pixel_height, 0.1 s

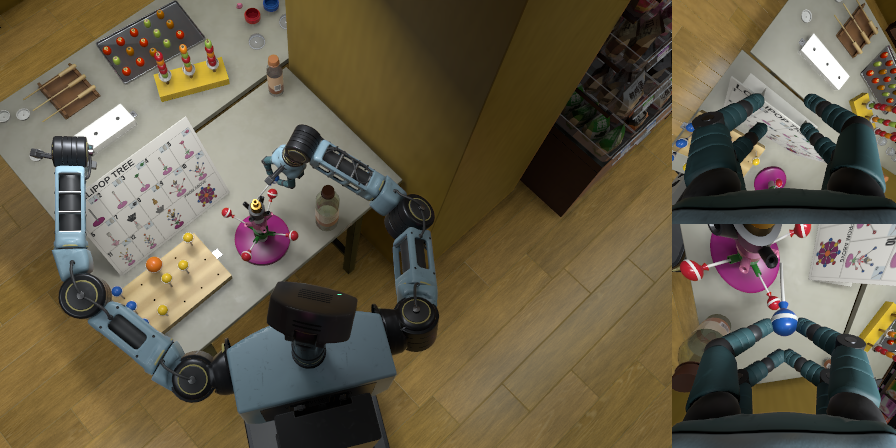R -100 1648 804, -28 95 13, -73 -30 61, 18, tips 19 -17 129, 19 18 130, -19 5 126, -19 -5 126. L -578 1544 756, -26 93 27, 15 -24 96, 40, tips 19 28 131, 19 -28 131, -19 -27 131, -19 27 131. Base. Camera 1897, 2 93 37, 100 -3 0

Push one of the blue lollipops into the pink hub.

R300183239490523497485t500529484i500457470m500471477r500529477 L076168353500500500499i500500500m500500500r500500500 B500500500
